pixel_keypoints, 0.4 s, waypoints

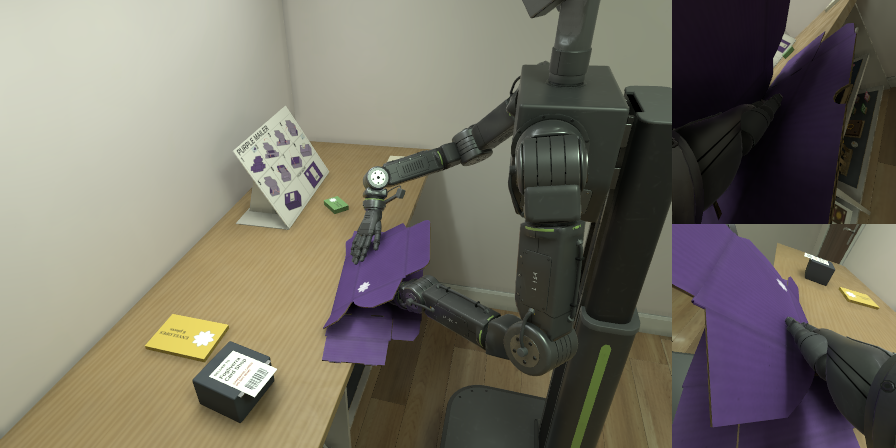R 129 75 1370, 39 86 32, -64 50 -58, 30, tips 48 87 62, 21 125 75, 3 133 80, -14 123 80, -34 103 71. L 137 215 1273, -9 70 71, 55 63 -55, 25, tips 46 -87 63, 22 -120 82, 3 -129 85, -15 -122 82, -33 -103 71. Base. Camera 1629, -7 -85 -53

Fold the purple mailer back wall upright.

R529490503549539501542549508t499500500i506490512m503491511r499496503l500499500 L558581508556632506549621501t500500500i500505505m505522518r500504504l500499500 B500500500
